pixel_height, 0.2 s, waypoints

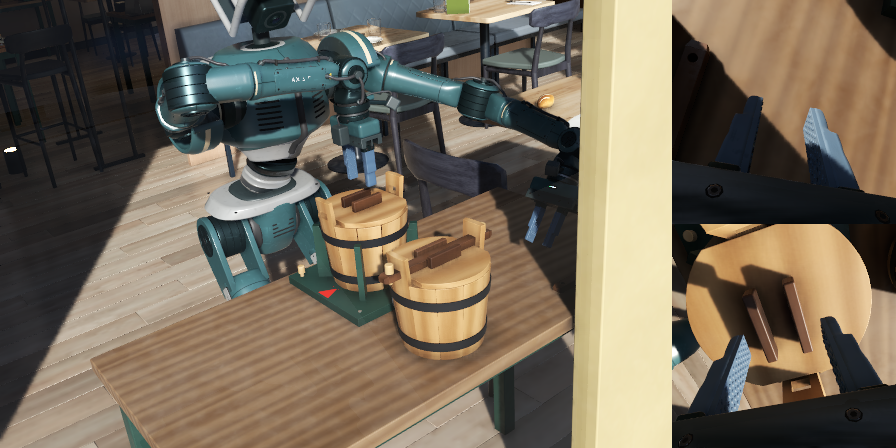R -6 515 1372, 3 100 -1, 53 -3 -85, 56. L 346 690 1368, -46 80 -38, -64 0 77, 33. Base. Camera 756, -4 41 91, 99 11 0

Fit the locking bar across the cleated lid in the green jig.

R369168255497529486500 L538238066 B500500500
